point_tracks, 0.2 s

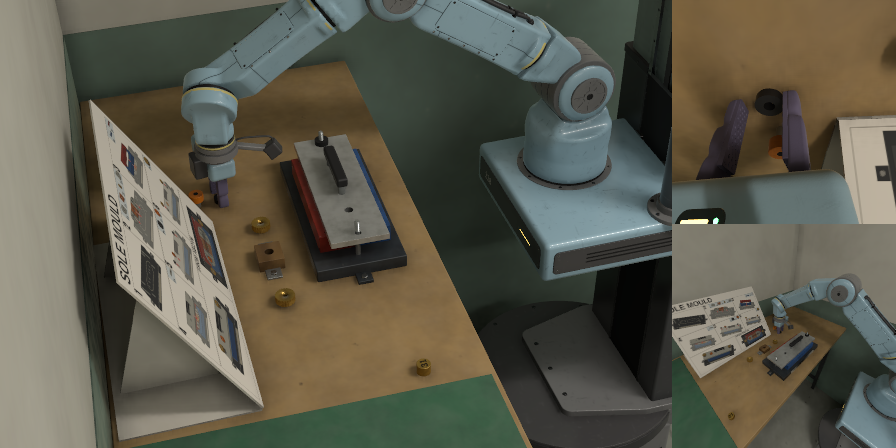R -188 -43 1843, 3 79 62, 39 56 -73, 32. Base. Camera 1106, -4 -79 -62
0: (213.8, 136.3, 1.769)
1: (216.0, 188.6, 1.862)
2: (226.2, 205.8, 1.824)
base: (0.000, 0.000, 0.000)

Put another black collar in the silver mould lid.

0: (213.9, 136.1, 1.770)
1: (219.1, 193.5, 1.851)
2: (223.2, 200.3, 1.836)
